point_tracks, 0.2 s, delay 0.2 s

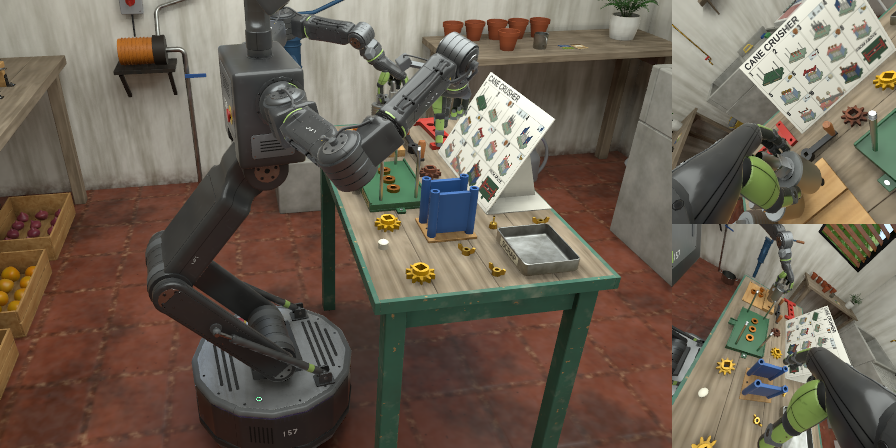R 228 -203 1336, -2 87 50, 18 -49 86, 96, tips 15 -12 123, 24 105 124, 6 106 125, -10 41 66, -22 39 60. L 180 -394 1932, -1 87 50, -100 1 -4, 48, tips 15 -15 125, 24 -78 126, 5 -77 126, -10 -42 56, -22 -42 51. Base. Camera 1615, 0 -86 -50
0: (445.0, 76.3, 1.276)
1: (438.3, 140.2, 1.287)
2: (439.9, 121.2, 1.386)
3: (0.015, -0.012, 0.123)
4: (0.024, 0.105, 0.124)
5: (0.006, 0.106, 0.125)
6: (-0.010, 0.041, 0.066)
7: (-0.022, 0.039, 0.060)
10: (393.8, 60.9, 1.872)
11: (381.1, 98.8, 1.931)
12: (402.3, 98.7, 1.933)
13: (0.015, -0.015, 0.125)
14: (0.024, -0.078, 0.126)
15: (0.005, -0.077, 0.126)
16: (-0.010, -0.042, 0.056)
17: (-0.022, -0.042, 0.051)
base: (0.000, 0.000, 0.000)

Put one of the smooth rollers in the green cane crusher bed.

0: (444.7, 76.3, 1.276)
1: (438.1, 140.2, 1.286)
2: (439.7, 121.2, 1.386)
4: (0.023, 0.106, 0.124)
7: (-0.021, 0.039, 0.059)
10: (398.1, 53.6, 1.848)
11: (387.4, 92.2, 1.906)
12: (404.1, 92.1, 1.909)
13: (0.018, -0.051, 0.114)
14: (0.022, -0.058, 0.121)
15: (0.005, -0.059, 0.120)
16: (-0.010, -0.042, 0.057)
17: (-0.021, -0.041, 0.052)
